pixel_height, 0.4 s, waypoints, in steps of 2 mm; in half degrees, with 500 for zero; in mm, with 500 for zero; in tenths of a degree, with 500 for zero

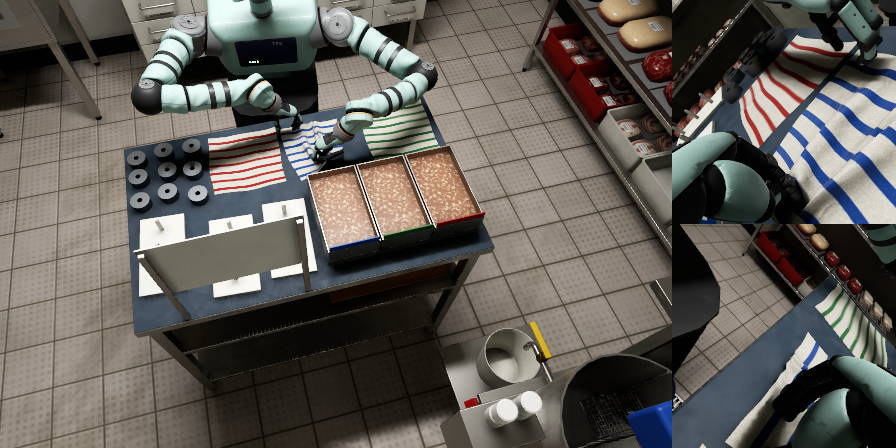R -155 1196 1050, -13 99 -3, 96 14 25, 33, tips 12 16 105, 17 62 105, 3 63 105. L -28 1193 925, 1 100 0, 97 -1 25, 0, tips 12 -56 95, 17 -39 100, 1 -54 104. Base. Camera 2075, 0 87 50, 100 0 0

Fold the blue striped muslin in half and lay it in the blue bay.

R305123439504500488504t500498500i500502500m500502500 L325157441t507483486i499512493m502511495 B500500500
